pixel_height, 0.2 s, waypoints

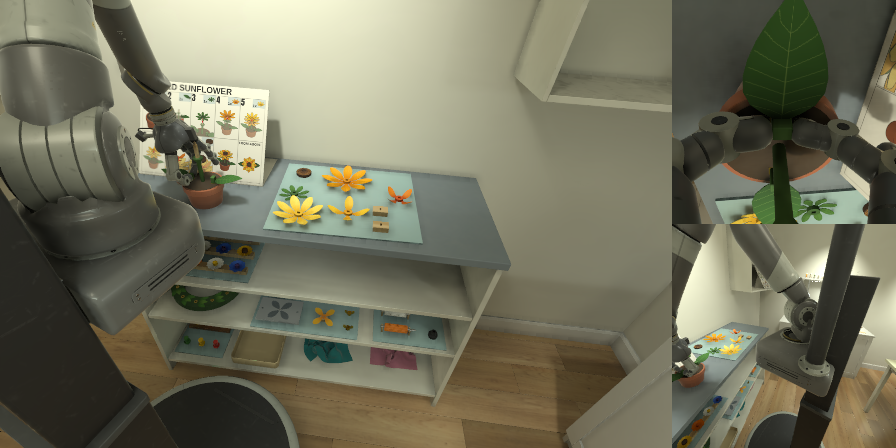R -394 530 871, 16 98 7, 14 -9 99, 11, tips 0 -20 157, 30 97 176, 0 15 160, -30 94 176. Base. Camera 608, 3 62 79, 100 -5 0

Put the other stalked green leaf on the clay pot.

R191175082500500499506t500496500i500500500m500504500r500501500 B500500500
